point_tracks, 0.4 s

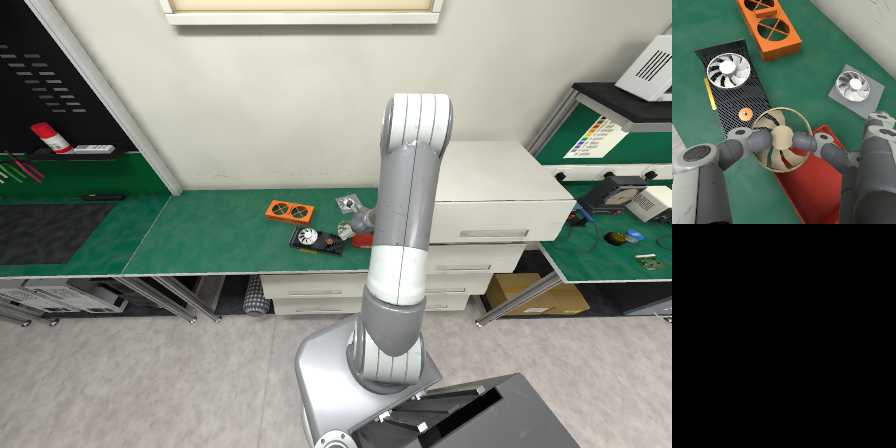R 51 12 984, -44 17 88, 63 -64 44, 23, tips 0 -26 158, 30 113 166, 0 20 160, -30 109 168. Camera 1693, 0 -63 -77
0: (361.5, 220.9, 0.878)
1: (343.7, 228.9, 0.974)
2: (349.6, 222.6, 0.993)
3: (0.000, -0.026, 0.158)
4: (0.030, 0.113, 0.166)
5: (0.000, 0.020, 0.160)
6: (-0.030, 0.109, 0.168)

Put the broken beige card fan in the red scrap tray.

0: (379.2, 220.2, 0.890)
1: (363.9, 224.1, 1.000)
2: (368.6, 220.7, 1.008)
3: (0.000, -0.024, 0.157)
4: (0.030, 0.115, 0.165)
5: (0.000, 0.017, 0.159)
6: (-0.030, 0.108, 0.170)
